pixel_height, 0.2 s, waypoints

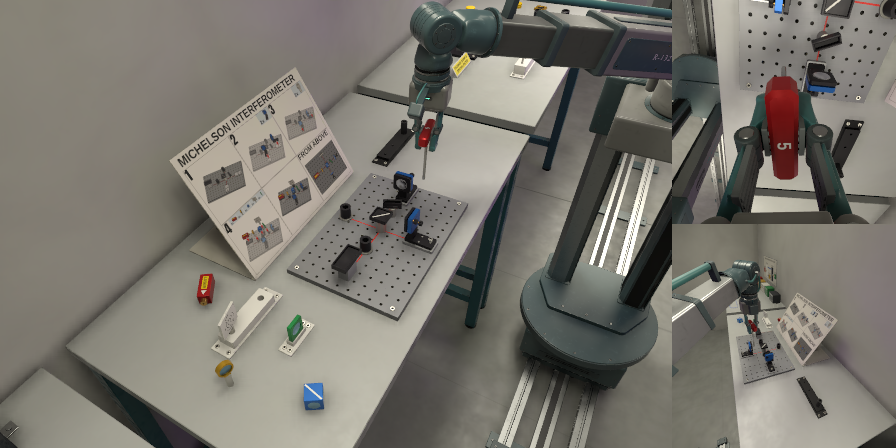R 149 574 846, 0 100 0, -93 0 37, 15. Base. Camera 800, -4 68 73, 100 6 0

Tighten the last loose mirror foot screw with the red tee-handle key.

R428147225500442500485
